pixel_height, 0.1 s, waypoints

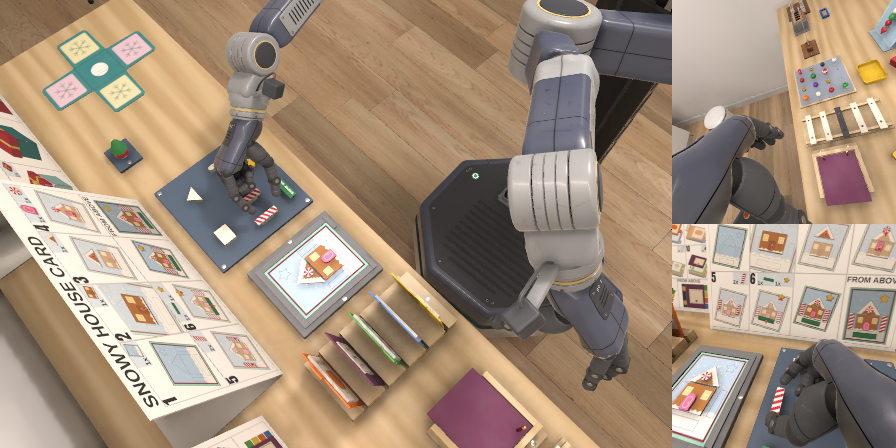R -150 862 464, 41 77 -48, -78 2 -63, 21, tips 15 22 124, 15 72 125, 6 43 74, -10 40 66, -21 39 60. L 215 646 152, -21 98 -6, -85 -16 51, 96, tips 15 12 123, 21 -106 124, 4 -106 125, -13 -107 122, -28 -104 102. Camera 922, -3 90 43, 100 3 0

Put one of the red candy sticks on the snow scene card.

R261198056498493500499t500500500i500499500m499500500r500500501l501500500 L546349276500500500500
